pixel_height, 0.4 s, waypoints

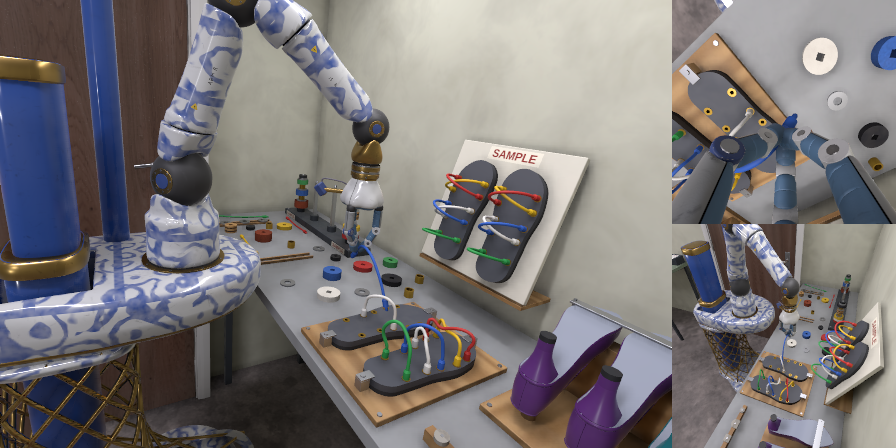R 71 280 772, -1 100 1, 59 -1 80, 0, tips 0 -7 148, 1 2 146, -7 6 148. Base. Camera 451, 3 29 96, 100 -9 0

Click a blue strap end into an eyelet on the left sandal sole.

R371257155476536494560t500538468i463477454m544473449 B500501500
